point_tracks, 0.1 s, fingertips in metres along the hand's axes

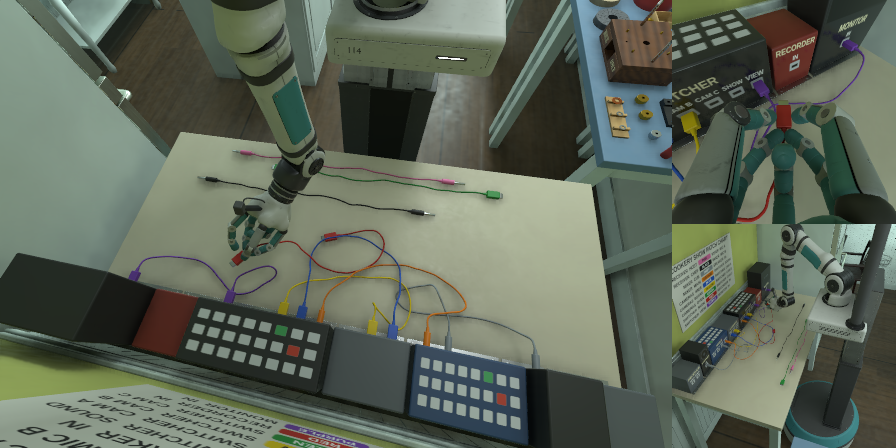R -202 57 697, -54 78 32, -4 -40 91, 22, tips 0 -28 146, 27 -9 147, 5 6 145, 12 -17 93, -7 -3 145. Base. Camera 735, -7 -41 -91
0: (272.3, 206.3, 0.658)
1: (245.6, 252.1, 0.678)
2: (249.8, 243.4, 0.716)
3 thumb: (0.000, -0.028, 0.146)
4 index: (0.027, -0.009, 0.147)
5 middle: (0.005, 0.006, 0.145)
6 ring: (0.012, -0.017, 0.093)
7 little: (-0.007, -0.003, 0.145)
base: (0.000, 0.000, 0.000)

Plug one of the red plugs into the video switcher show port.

0: (268.6, 206.5, 0.662)
1: (248.1, 255.6, 0.678)
2: (249.8, 247.9, 0.713)
3 thumb: (0.000, -0.028, 0.147)
4 index: (0.027, -0.009, 0.146)
5 middle: (-0.002, 0.001, 0.140)
7 little: (0.002, 0.003, 0.139)
